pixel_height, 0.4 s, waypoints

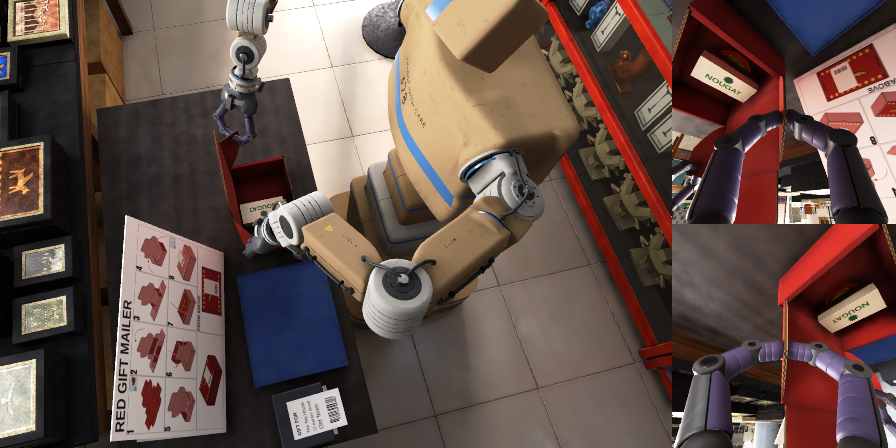R -208 1023 654, -25 89 -39, 83 -1 -56, 0, tips 0 -6 129, 0 8 130. L -139 1010 395, -40 89 22, -47 1 -88, 0, tips 0 6 145, 0 -7 145. Base. Camera 1191, 4 92 39, 100 -4 0

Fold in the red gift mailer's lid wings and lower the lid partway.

R238145166500553502500t500513491i500480485 L257228180500448503500t500476485i500534477 B500500500
